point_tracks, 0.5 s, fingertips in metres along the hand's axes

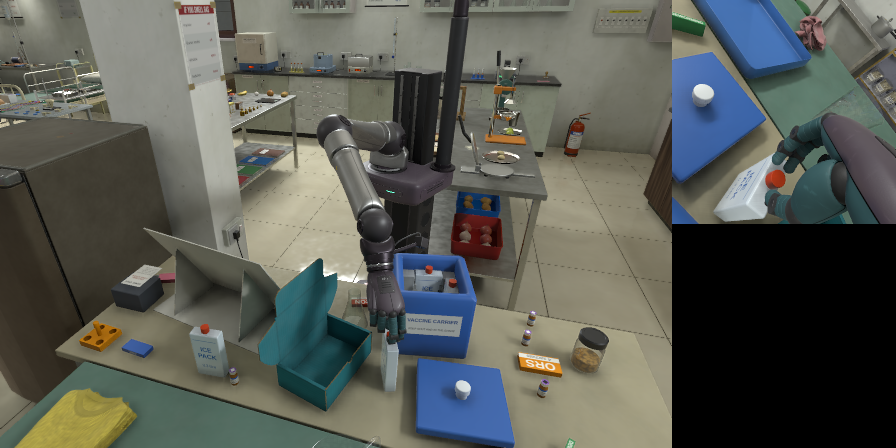R 122 237 908, 2 88 48, 16 47 -87, 25, tips 15 27 124, 24 67 125, 6 66 125, -10 41 66, -21 39 59. Base. Camera 793, -1 -88 -47
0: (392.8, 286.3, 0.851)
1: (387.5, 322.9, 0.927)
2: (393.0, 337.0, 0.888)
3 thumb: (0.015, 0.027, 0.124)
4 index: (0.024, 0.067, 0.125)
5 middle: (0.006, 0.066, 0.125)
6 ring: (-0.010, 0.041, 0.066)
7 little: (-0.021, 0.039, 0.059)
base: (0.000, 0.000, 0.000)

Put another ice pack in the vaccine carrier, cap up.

0: (392.6, 289.2, 0.854)
1: (388.2, 327.9, 0.924)
2: (391.7, 337.1, 0.898)
3 thumb: (0.015, 0.034, 0.124)
4 index: (0.024, 0.057, 0.125)
5 middle: (0.006, 0.058, 0.125)
